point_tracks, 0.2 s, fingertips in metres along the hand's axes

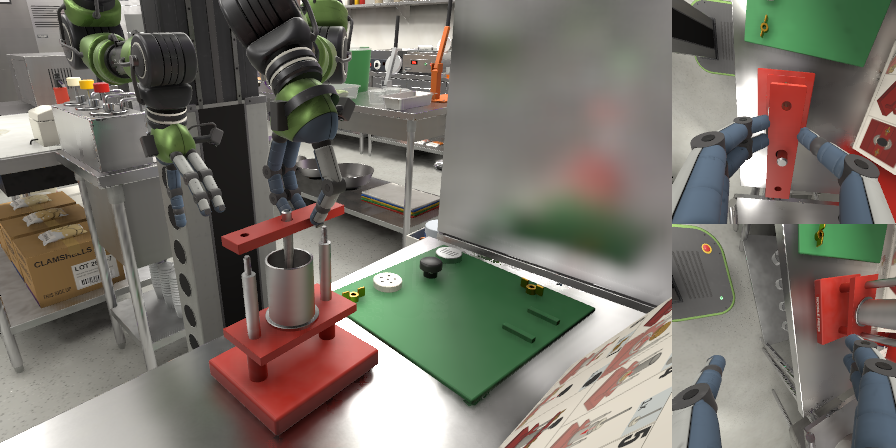R -229 -19 750, 29 96 5, 58 -14 -80, 126, tips 0 -75 146, 12 74 147, -12 74 147. L -38 -18 569, -1 93 38, 69 28 -66, 28, tips 0 23 145, 12 -23 146, -12 -23 147. Camera 1307, -1 -92 -39
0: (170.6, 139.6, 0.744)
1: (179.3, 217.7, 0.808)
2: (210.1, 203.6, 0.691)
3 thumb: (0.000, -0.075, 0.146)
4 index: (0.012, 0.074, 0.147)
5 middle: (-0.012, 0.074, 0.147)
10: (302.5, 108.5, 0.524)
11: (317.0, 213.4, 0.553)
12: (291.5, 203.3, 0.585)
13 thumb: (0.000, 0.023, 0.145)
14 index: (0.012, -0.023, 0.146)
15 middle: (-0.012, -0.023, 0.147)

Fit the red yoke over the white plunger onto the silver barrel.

0: (170.5, 139.6, 0.744)
1: (179.2, 217.7, 0.808)
2: (210.0, 203.6, 0.691)
10: (302.7, 113.6, 0.527)
11: (312.9, 216.1, 0.561)
12: (295.3, 208.9, 0.583)
13 thumb: (0.000, 0.003, 0.138)
14 index: (0.012, -0.006, 0.141)
15 middle: (-0.012, -0.005, 0.141)
